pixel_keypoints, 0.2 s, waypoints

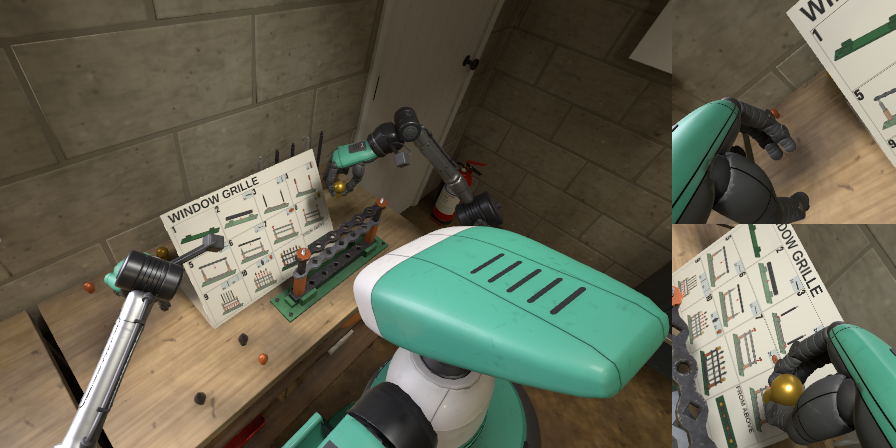R 8 -82 866, -22 70 68, -97 -14 -18, 10, tips 16 34 124, 24 60 125, 6 58 125, -9 41 58, -20 38 56. L -330 130 652, -14 67 73, 70 59 -41, 39, tips 15 -20 124, 24 -74 126, 7 -74 125, -10 -40 66, -21 -39 59. Base. Camera 815, 15 -69 -71

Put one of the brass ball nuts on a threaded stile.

R536383532526444528518443531t501511497i499495498m501494498r500500499l501500500 L304545500330623498312587501t500500500i500499500r500500499l500500499 B500500500
